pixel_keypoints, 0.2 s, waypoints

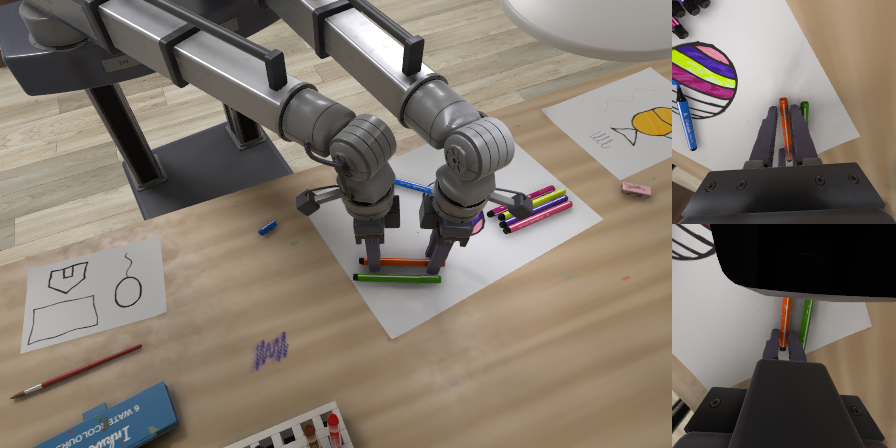R 60 54 736, 12 60 79, -5 80 -60, 12. L 151 55 731, -5 59 81, -5 81 -59, 19. Camera 641, -3 -59 -80

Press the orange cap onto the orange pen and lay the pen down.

R532479501537534504537567497 L615481500596569498594534502
